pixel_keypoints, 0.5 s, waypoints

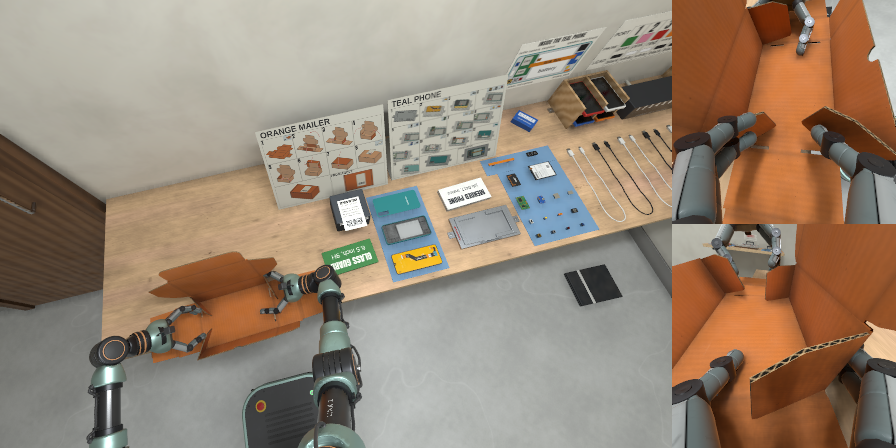R -241 231 1075, -92 26 29, -19 -95 25, 87, tips 0 -53 146, 12 51 147, -12 51 147. L -419 305 999, 60 -5 80, 34 92 -20, 58, tips 0 38 145, 12 -38 147, -12 -38 147. Base. Camera 1094, -3 -39 -92

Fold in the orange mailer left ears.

R458595505429627510425582504t500501500i500495500m500500500 L335675504378677502370634504t500500500i500500500m500499500 B500500500
